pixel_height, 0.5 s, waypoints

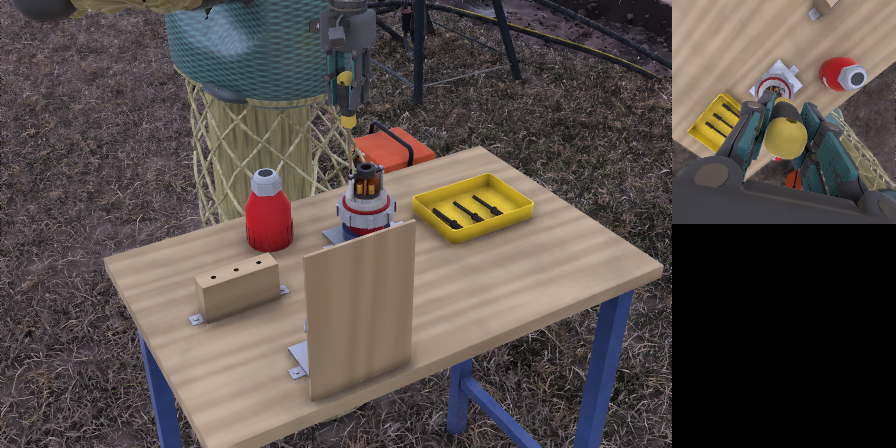R 9 596 1336, -1 100 -2, -85 0 53, 31. Base. Camera 913, -1 54 84, 100 2 0

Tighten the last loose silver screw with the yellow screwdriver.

R348094313500509500491 B500500500
